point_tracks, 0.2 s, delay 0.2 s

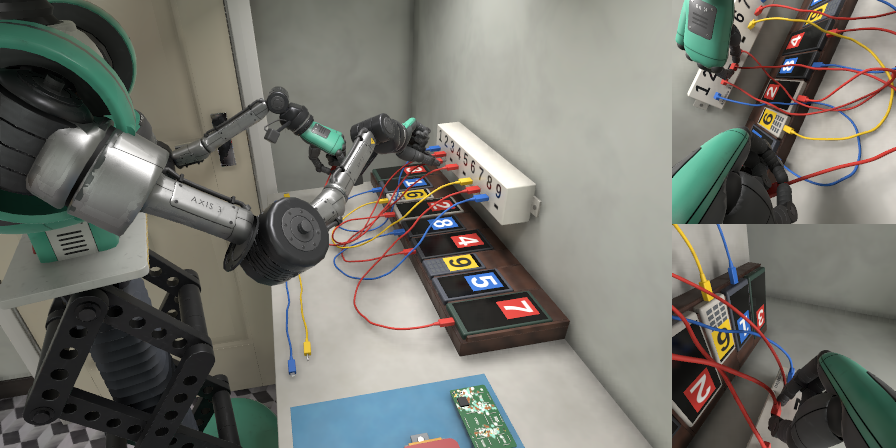R 211 -141 970, 86 35 37, -15 -51 85, 3, tips 15 34 124, 16 61 126, 7 44 65, -10 42 58, -21 41 53. L -8 -122 1092, 14 70 70, -95 -11 30, 0, tips 18 -38 106, 19 -53 108, 7 -43 69, -10 -41 62, -22 -40 55. Base. Camera 1418, -6 -85 -52
0: (386.3, 135.7, 0.926)
1: (433.0, 160.7, 0.960)
2: (429.4, 156.6, 0.979)
3: (0.015, 0.034, 0.124)
4: (0.016, 0.061, 0.126)
5: (0.007, 0.044, 0.065)
6: (-0.010, 0.042, 0.058)
7: (-0.021, 0.041, 0.053)
10: (324.0, 133.0, 1.007)
11: (327.8, 173.5, 1.094)
12: (335.5, 174.1, 1.089)
13: (0.018, -0.038, 0.106)
14: (0.019, -0.053, 0.108)
15: (0.007, -0.043, 0.069)
16: (-0.010, -0.041, 0.062)
17: (-0.022, -0.040, 0.055)
base: (0.000, 0.000, 0.000)

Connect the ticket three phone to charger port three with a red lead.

0: (390.2, 134.4, 0.927)
1: (435.8, 160.4, 0.963)
2: (432.9, 156.6, 0.979)
3: (0.016, 0.040, 0.123)
4: (0.017, 0.055, 0.124)
10: (324.0, 132.9, 1.007)
11: (327.8, 173.4, 1.094)
12: (335.4, 174.1, 1.089)
13: (0.018, -0.042, 0.104)
14: (0.020, -0.049, 0.105)
16: (-0.010, -0.041, 0.061)
17: (-0.021, -0.040, 0.055)
